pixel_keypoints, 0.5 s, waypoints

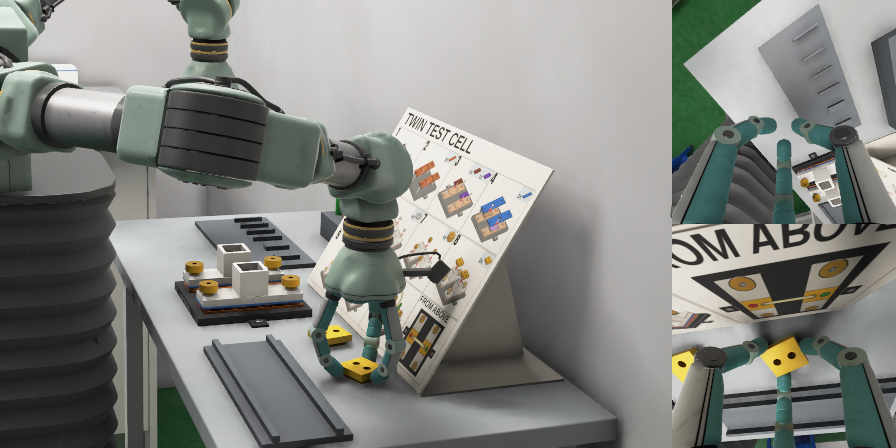R 31 168 1342, -4 97 26, -32 23 -92, 42, tips 0 -29 146, 24 14 146, -25 15 146. L -209 -118 1825, -4 96 27, 94 -5 32, 21, tips 0 19 147, 16 -9 147, -16 -9 147. Base. Camera 535, 4 -96 -27

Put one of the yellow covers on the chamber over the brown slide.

R525507499526641494513660504t500510497i489494495m513491495 L373281500385390500359391500t500500500i500500500m499500500 B500500500
